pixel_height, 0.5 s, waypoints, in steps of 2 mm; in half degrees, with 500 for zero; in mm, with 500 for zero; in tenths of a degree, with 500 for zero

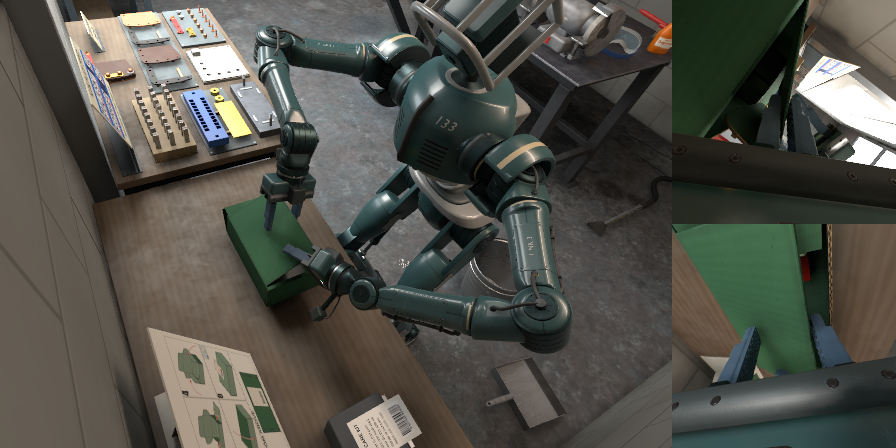R -30 751 614, -13 94 -31, 83 27 48, 54. L -1 756 537, -75 28 60, -42 -90 -10, 9. Base. Camera 1647, 10 77 64, 99 -13 0

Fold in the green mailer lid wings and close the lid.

R282222446498501503499 L291251444499502500491 B500500500
